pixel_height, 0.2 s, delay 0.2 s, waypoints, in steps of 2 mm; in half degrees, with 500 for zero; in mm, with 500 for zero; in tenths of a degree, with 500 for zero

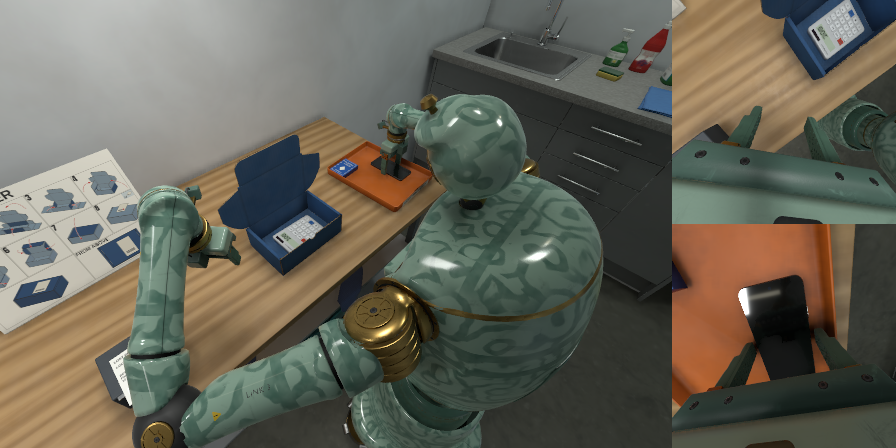R 220 732 966, 0 100 0, 69 0 73, 82. L -241 537 384, 4 95 30, 100 -2 -8, 60. Base. Camera 1551, 1 74 67, 100 -1 0

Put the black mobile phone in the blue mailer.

R390165409500501500475 L219257507500499500500 B500500500
